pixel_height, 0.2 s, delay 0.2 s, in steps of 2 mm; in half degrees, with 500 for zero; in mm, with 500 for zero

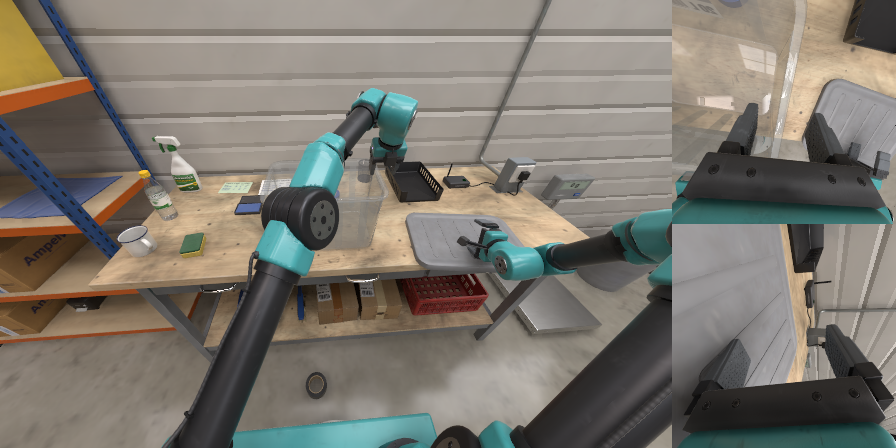R 491 534 562, 6 34 94, 2 -94 34, 93. L 151 335 671, -3 94 33, 100 1 9, 60. Camera 1510, 0 65 76, 100 0 0

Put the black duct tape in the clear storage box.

R480241487499500500501 L382167588
